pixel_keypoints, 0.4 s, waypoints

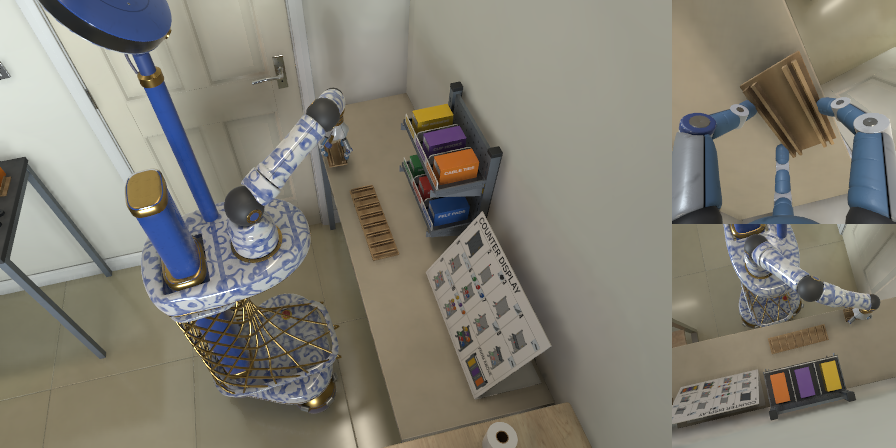R 10 -280 1952, 8 59 80, -67 -56 49, 72, tips 0 -42 147, 42 25 147, -36 18 147. Base. Camera 2217, -8 -61 -79

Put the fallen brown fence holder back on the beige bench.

R500363512509404513496389509t501500500i496498500m502501500 B499500500
